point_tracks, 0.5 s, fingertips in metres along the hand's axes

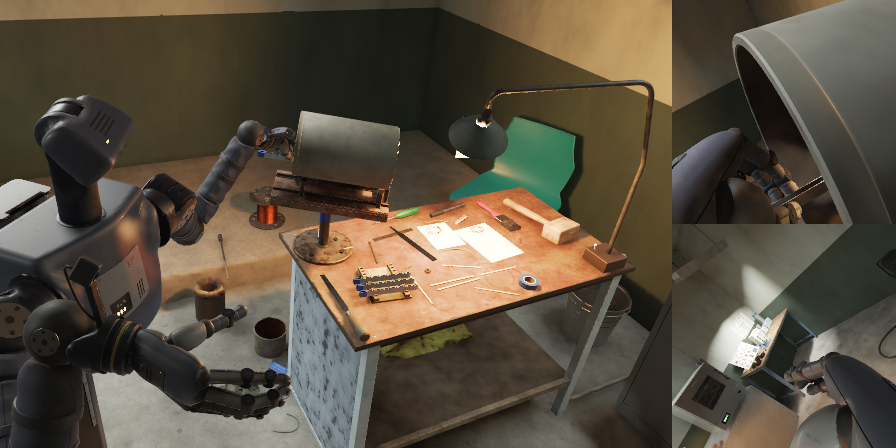R -91 143 681, 85 -14 52, 49 58 -65, 96, tips 15 -12 123, 21 106 124, 4 106 125, -13 107 122, -28 104 102. L -132 -205 1773, 30 62 72, -23 79 -57, 3, tips 15 -37 124, 21 -56 125, 4 -55 125, -13 -52 122, -28 -52 110. Base. Camera 1135, 7 -84 -54
0: (153.0, 373.6, 0.619)
1: (237.5, 311.9, 0.719)
2: (277.9, 383.2, 0.643)
3 thumb: (0.015, -0.012, 0.123)
4 index: (0.021, 0.106, 0.124)
5 middle: (0.004, 0.106, 0.125)
6 ring: (-0.013, 0.107, 0.122)
7 little: (-0.028, 0.104, 0.102)
10: (276.7, 126.3, 1.686)
11: (290.6, 158.3, 1.766)
12: (292.7, 152.8, 1.779)
13 thumb: (0.015, -0.037, 0.124)
14 index: (0.021, -0.056, 0.125)
15 middle: (0.004, -0.055, 0.125)
16 ring: (-0.013, -0.052, 0.122)
17 little: (-0.028, -0.052, 0.110)
base: (0.000, 0.000, 0.000)

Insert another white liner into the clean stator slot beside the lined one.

0: (153.0, 373.7, 0.619)
1: (237.6, 312.0, 0.719)
2: (278.0, 383.4, 0.643)
10: (286.8, 128.1, 1.687)
11: (300.3, 159.6, 1.768)
12: (302.1, 154.8, 1.780)
13 thumb: (0.013, -0.048, 0.120)
14 index: (0.020, -0.050, 0.123)
15 middle: (0.004, -0.052, 0.124)
16 ring: (-0.012, -0.050, 0.121)
